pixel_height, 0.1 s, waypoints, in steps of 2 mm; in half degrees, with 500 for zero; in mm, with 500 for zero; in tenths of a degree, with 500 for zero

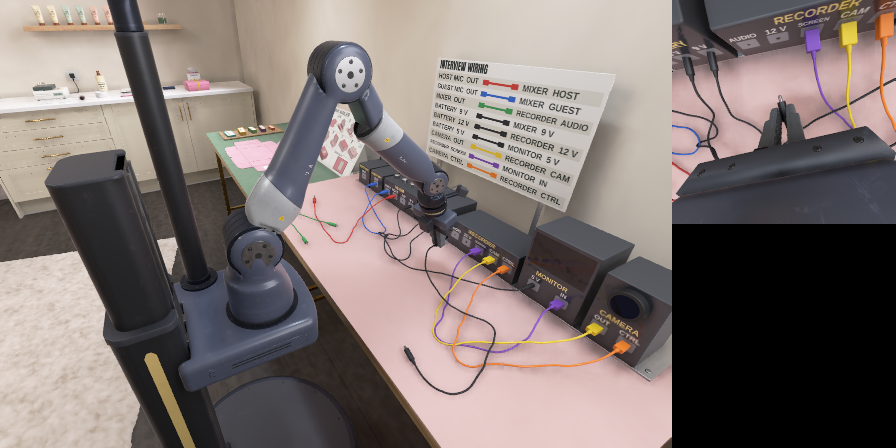R 282 525 795, 28 94 20, 57 0 -82, 10. Base. Camera 1429, -1 51 86, 100 1 0

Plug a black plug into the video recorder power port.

R453242440501514497490 B500500500
